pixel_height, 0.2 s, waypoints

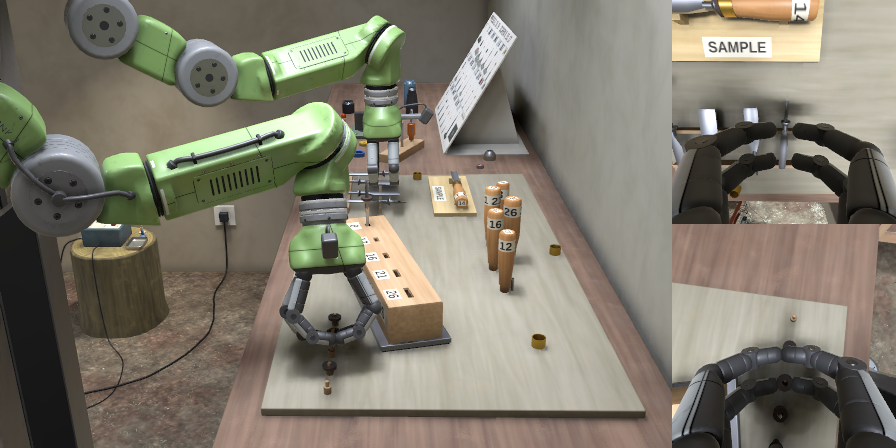R -19 498 829, 5 91 -40, -99 0 -11, 0, tips 18 -8 130, 18 4 130, -18 15 131, -18 -14 130. L 74 474 1359, 3 100 0, -8 0 -100, 15, tips 18 15 130, 18 -15 131, -18 -16 131, -18 16 131. Base. Camera 535, -1 38 93, 100 3 0

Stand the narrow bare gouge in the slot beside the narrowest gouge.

R333345038t500501500i500498498m500496498r500503499 L383187051500502500500t500499500i500500500m500500499r500500499 B500500500
